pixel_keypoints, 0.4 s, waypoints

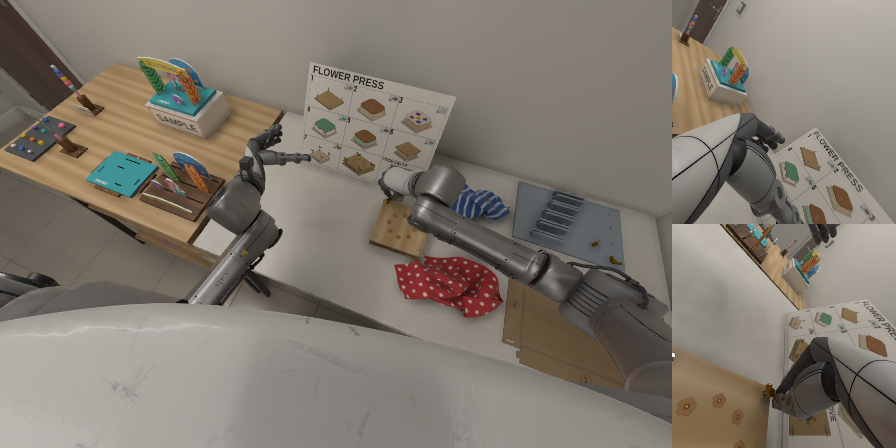R 165 -85 810, 14 24 96, -75 -60 26, 0, tips 17 43 134, 18 58 136, 7 47 72, -11 45 63. L -109 -196 657, 76 -43 49, 64 62 -45, 104, tips 9 10 133, 25 -112 135, 6 -113 135, -11 -113 131. Base. Camera 736, 0 -47 -88

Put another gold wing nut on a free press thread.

R557435509557460508551454508t500505499i501494498m500500501r500500500 L409401500 B500500500
